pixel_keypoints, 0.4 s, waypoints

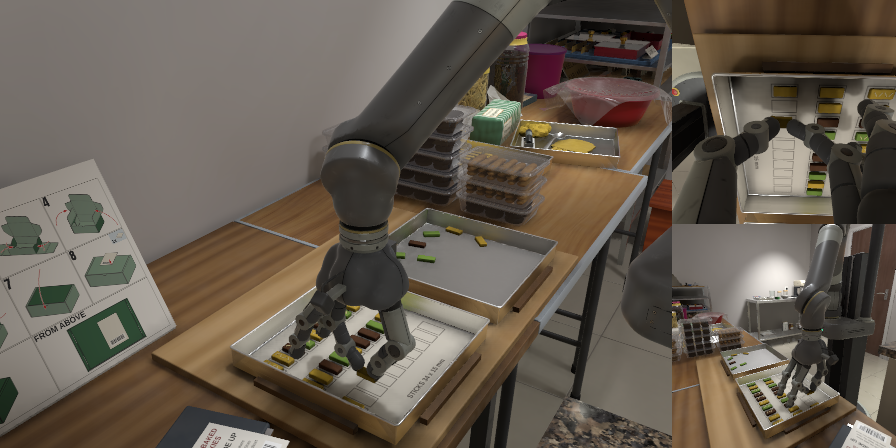R 39 181 861, 3 91 42, -79 -24 56, 7, tips 0 -17 175, 30 95 176, 0 13 177, -30 95 176. Camera 608, -1 -90 -43

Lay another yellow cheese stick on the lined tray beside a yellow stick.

R522615508529732510517724505t500504498i500500500m500494498r500500500
